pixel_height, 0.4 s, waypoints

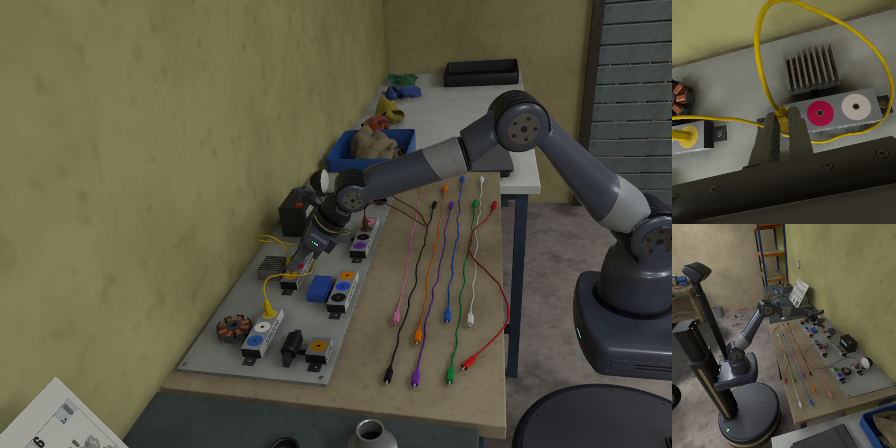R -160 621 1022, -64 76 10, 16 1 99, 12. Base. Camera 684, -5 46 88, 99 11 0

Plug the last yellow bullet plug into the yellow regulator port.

R293266053500500500488 B500500500
